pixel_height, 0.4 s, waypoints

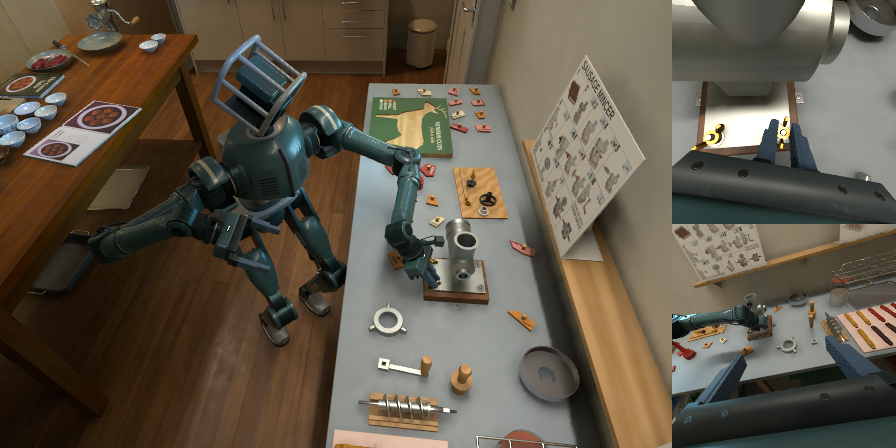R -198 779 661, 91 40 -10, -11 0 -99, 110. L 241 1052 747, 53 82 -21, -36 -1 -93, 17. Base. Camera 1118, -4 73 69, 100 5 0

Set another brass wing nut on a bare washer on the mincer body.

R269248339 L434280066500500500540 B500500500
